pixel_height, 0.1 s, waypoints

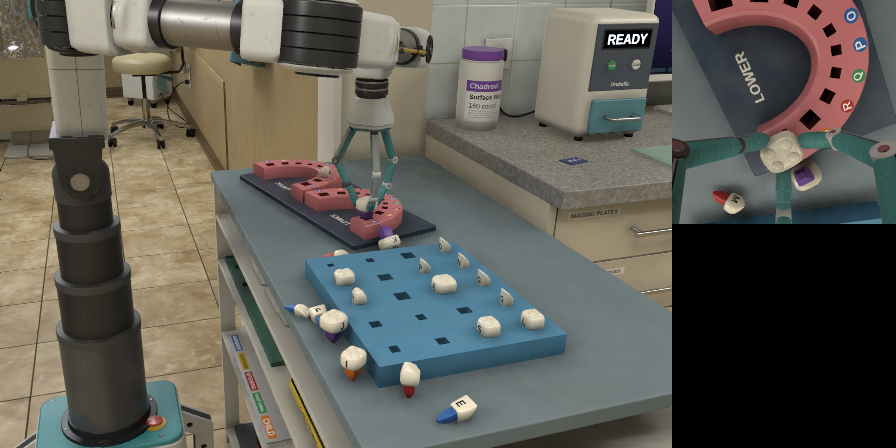R 68 453 1252, 0 100 0, 94 0 -35, 30, tips 0 -22 198, 18 11 199, -18 10 199. Base. Camera 527, 1 37 93, 100 -2 0

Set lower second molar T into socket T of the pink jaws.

R367210056500499500485t500503499i496498499m504497499 B500499500
